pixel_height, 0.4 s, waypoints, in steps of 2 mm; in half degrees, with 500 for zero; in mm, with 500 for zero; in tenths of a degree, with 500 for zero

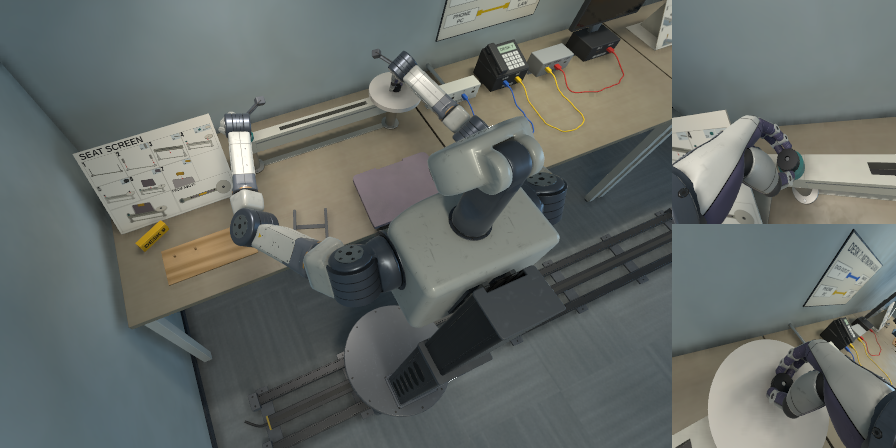R 230 993 1147, -14 98 14, 51 -5 86, 23, tips 23 28 123, 24 65 125, 5 69 125, -10 43 56, -22 42 51. L -303 992 916, 19 94 28, 74 5 -67, 27, tips 10 -25 124, 24 -67 125, 7 -67 125, -10 -43 56, -22 -42 51. Base. Camera 1962, 1 87 49, 100 -1 0

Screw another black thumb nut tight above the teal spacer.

R396085485499524500485t498523492i498488496m501485495r500500500l500500500 L244131485501500500486t500471490i498513497m499511496r499500500l500500500 B500500501
